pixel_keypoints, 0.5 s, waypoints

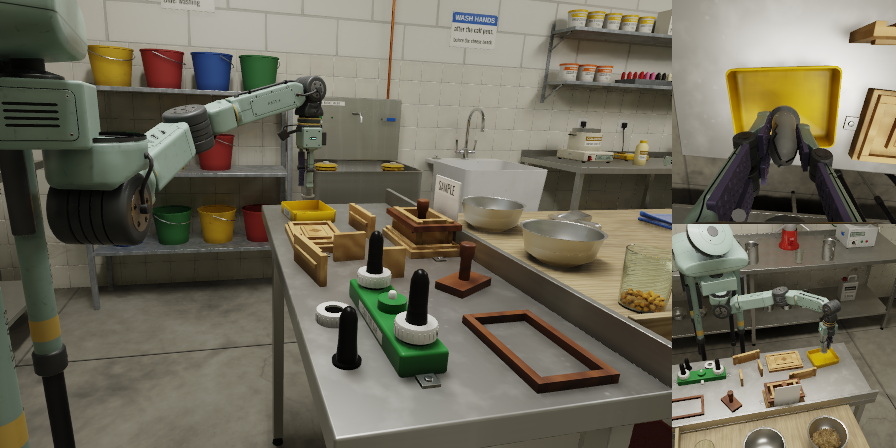R -79 -122 1235, -4 97 26, 33 25 -91, 24. Base. Camera 1193, 4 -97 -26

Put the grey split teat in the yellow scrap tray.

R472375502469438499473442506
